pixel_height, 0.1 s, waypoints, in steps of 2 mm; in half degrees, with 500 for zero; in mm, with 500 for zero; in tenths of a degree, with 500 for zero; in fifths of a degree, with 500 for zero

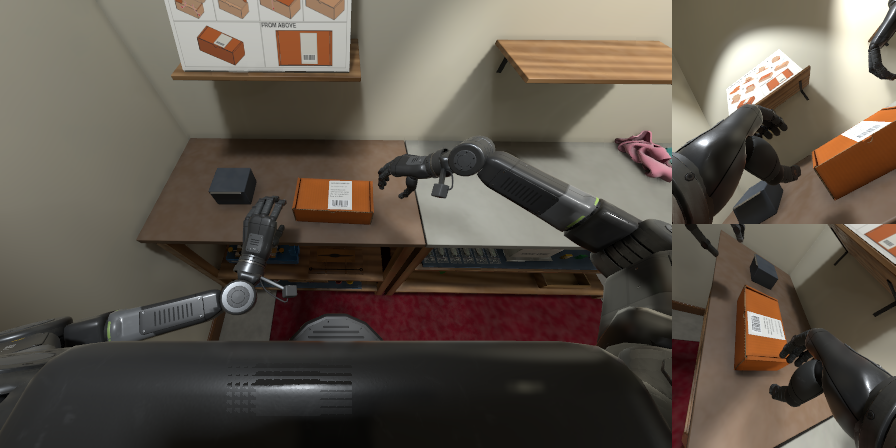R 163 504 418, -11 99 8, -84 -14 53, 45, tips 15 17 124, 21 77 125, 4 77 126, -13 77 122, -28 79 109. L -145 497 324, 16 52 84, -10 86 -51, 60, tips 15 -9 124, 21 -85 125, 4 -84 125, -13 -85 122, -27 -88 110. Base. Head 0 58. Camera 1410, 0 86 52, 100 0 0

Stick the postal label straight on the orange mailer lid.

R402192455501507503507t500495500i500505500m500505500r500505500l500505500 L269213460497504501508t500505500i500495500m501495500r500495500l500497499 B500500500 E498498
